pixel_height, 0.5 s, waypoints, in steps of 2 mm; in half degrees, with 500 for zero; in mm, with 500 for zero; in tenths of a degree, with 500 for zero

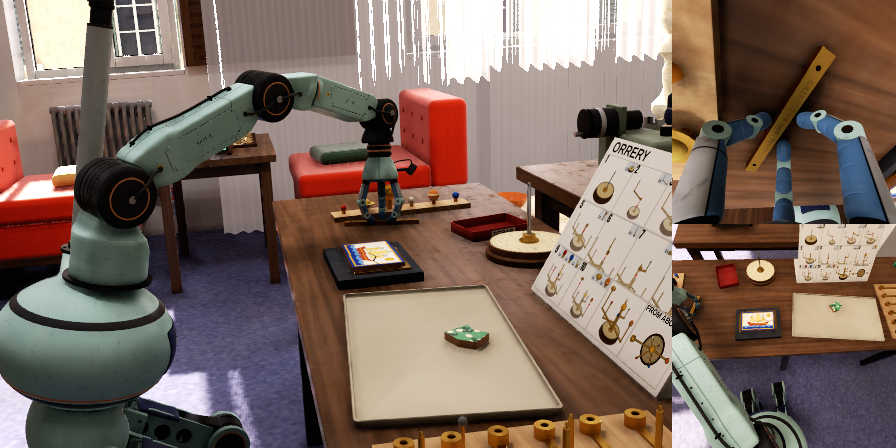R 82 464 1808, -2 99 -16, -10 -16 -98, 34, tips 0 -25 146, 22 13 146, -22 12 146. Base. Camera 1243, -2 25 97, 100 6 0

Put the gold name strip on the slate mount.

R381217389500500500483t500509499i492495499m509495499 B500500500
